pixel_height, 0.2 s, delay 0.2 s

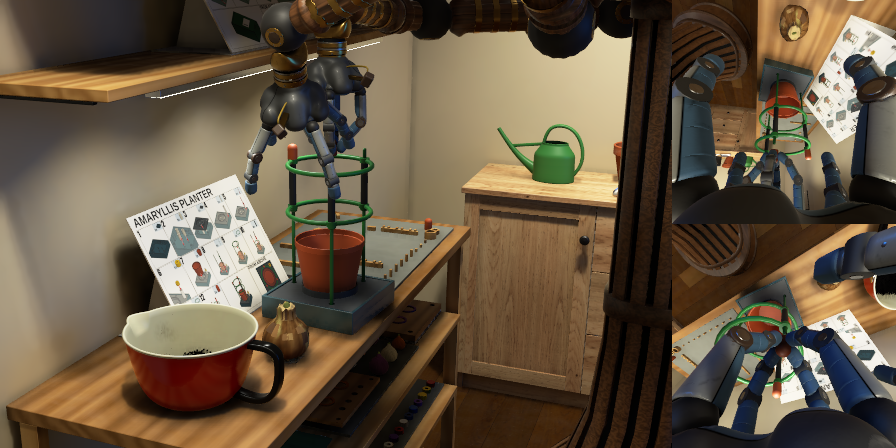R -8 373 1806, 0 100 0, -100 0 9, 16, tips 0 -18 179, 17 0 178, 0 18 178, -19 0 178. L -65 377 1650, 8 92 39, -82 28 -50, 195, tips 0 110 179, 110 0 179, 0 -110 179, -110 0 179. Base. Camera 775, 0 29 96, 100 0 0

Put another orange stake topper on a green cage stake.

R330152384500500499485t500509495i486500492m500487493r514499492 L300163397500500500500t500499501i500500500m500500500r500500500 B500500500
